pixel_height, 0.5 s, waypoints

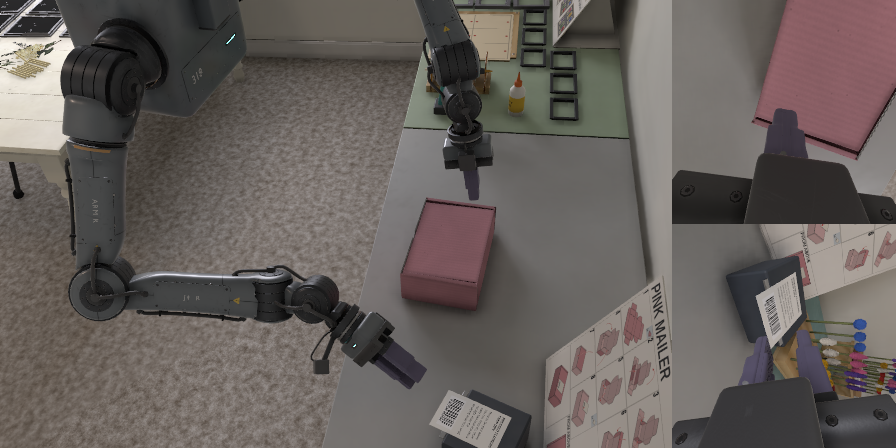R 29 1000 675, 75 47 -48, 39 -88 -25, 26. L 191 984 1108, 12 97 -19, -97 16 18, 0. Base. Camera 1131, -7 68 73, 99 10 0

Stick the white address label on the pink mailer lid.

R428398083474500460500 L473191147 B500500500
